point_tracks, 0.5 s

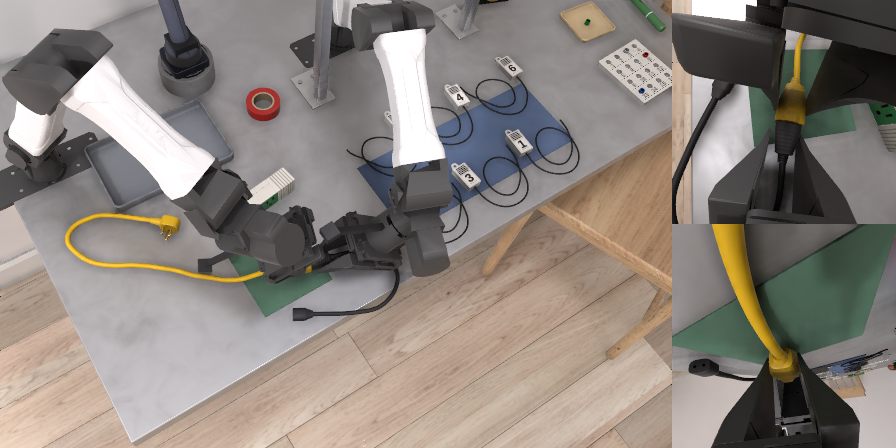R -65 63 1103, 59 18 79, -26 -88 40, 31. L -23 57 1110, -63 46 62, -25 -88 40, 31. Camera 1025, 6 -47 -88
0: (242.4, 251.4, 1.008)
1: (298.3, 277.4, 1.093)
2: (290.8, 248.4, 1.113)
10: (370.6, 224.4, 1.035)
11: (317.1, 244.5, 1.121)
12: (324.8, 273.3, 1.100)

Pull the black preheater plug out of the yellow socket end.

0: (242.4, 251.9, 1.008)
1: (297.6, 275.4, 1.094)
2: (291.6, 252.0, 1.111)
10: (370.8, 224.3, 1.036)
11: (318.5, 248.3, 1.118)
12: (323.7, 268.8, 1.103)
